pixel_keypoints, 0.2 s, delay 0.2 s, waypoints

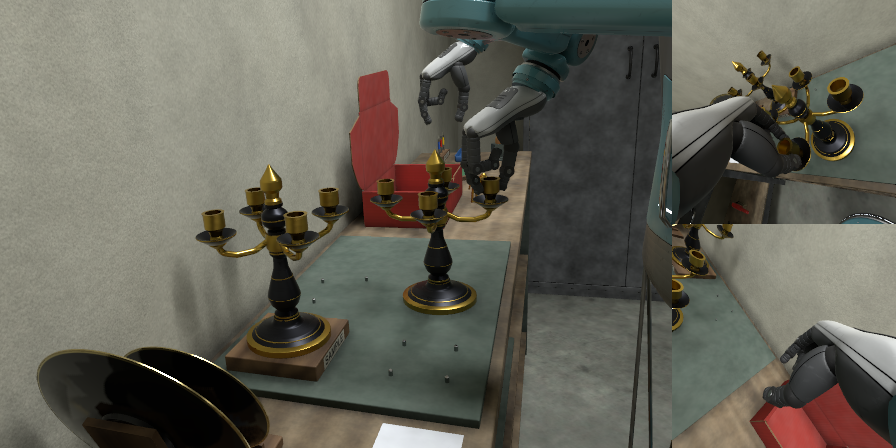R 207 -209 1098, 8 95 29, -100 8 3, 28, tips 15 17 124, 15 76 125, 6 44 74. L 224 -60 824, 8 95 30, 96 -15 23, 11, tips 16 -29 124, 15 -66 125, 6 -43 73. Camera 408, -8 -95 -30

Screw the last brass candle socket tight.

R603242499617337499593340499t500500500i500501500m500500500 L653313498659438487647437510t501488496i502514496m500500496
